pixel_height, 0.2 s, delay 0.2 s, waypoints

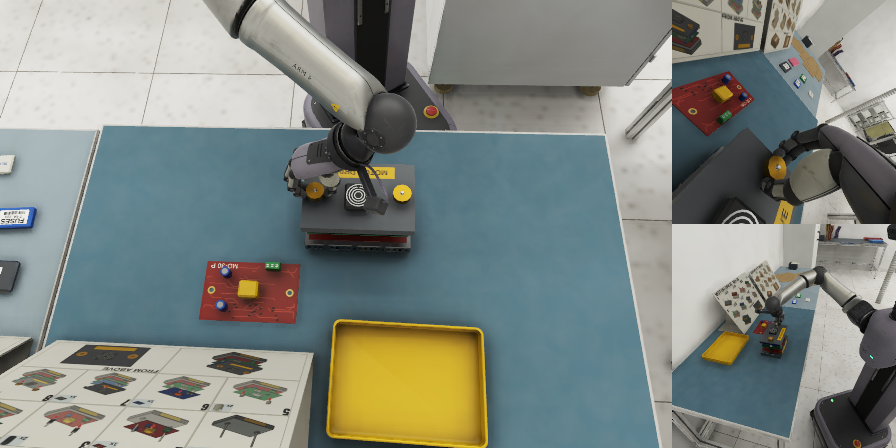R -61 655 312, 0 100 0, -99 0 12, 24, tips 13 21 105, 20 58 105, 6 57 105, -9 33 55. Base. Camera 775, -4 93 36, 100 5 0

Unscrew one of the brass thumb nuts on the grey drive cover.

R314189120500500500484t501508498i500496500m500496499r500500500 B500500500
